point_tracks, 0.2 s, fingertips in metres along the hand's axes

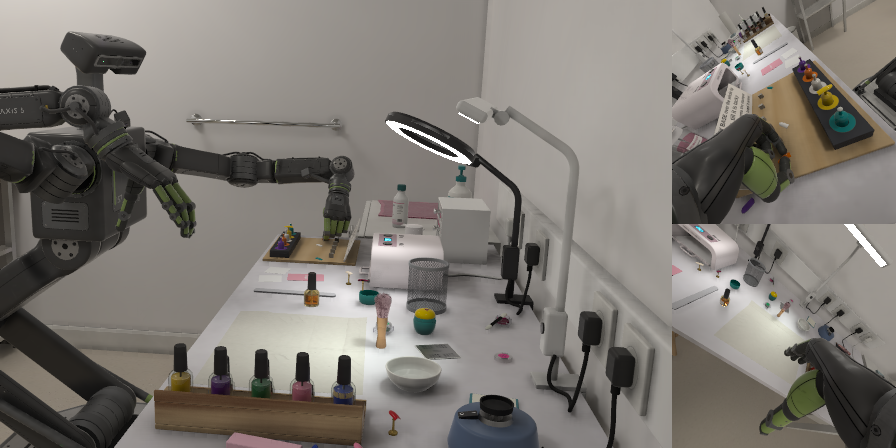R -303 4 1141, -3 98 21, 100 5 -8, 96, tips 15 -12 123, 21 106 124, 4 106 125, -13 107 122, -28 104 102. L -29 49 1914, -19 96 19, -4 -20 98, 0, tips 18 -36 106, 19 -54 109, 7 -43 69, -10 -41 61, -21 -40 55. Base. Camera 455, 3 -98 -21
0: (152.2, 154.1, 1.116)
1: (120.4, 223.9, 1.146)
2: (187.8, 227.4, 1.137)
3 thumb: (0.015, -0.012, 0.123)
4 index: (0.021, 0.106, 0.124)
5 middle: (0.004, 0.106, 0.125)
6 ring: (-0.013, 0.107, 0.122)
7 little: (-0.028, 0.104, 0.102)
10: (332.6, 199.1, 1.891)
11: (324.5, 239.7, 1.924)
12: (324.6, 241.4, 1.904)
13 thumb: (0.018, -0.036, 0.106)
14 index: (0.019, -0.054, 0.109)
15 middle: (0.007, -0.043, 0.069)
16 ring: (-0.010, -0.041, 0.061)
17 little: (-0.021, -0.040, 0.055)
base: (0.000, 0.000, 0.000)

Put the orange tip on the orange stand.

0: (152.3, 154.2, 1.116)
1: (120.5, 224.0, 1.146)
2: (187.9, 227.5, 1.136)
10: (331.5, 199.1, 1.890)
11: (323.2, 239.8, 1.921)
12: (323.8, 241.5, 1.902)
13 thumb: (0.018, -0.037, 0.105)
14 index: (0.019, -0.052, 0.107)
15 middle: (0.007, -0.043, 0.068)
17 little: (-0.021, -0.039, 0.056)
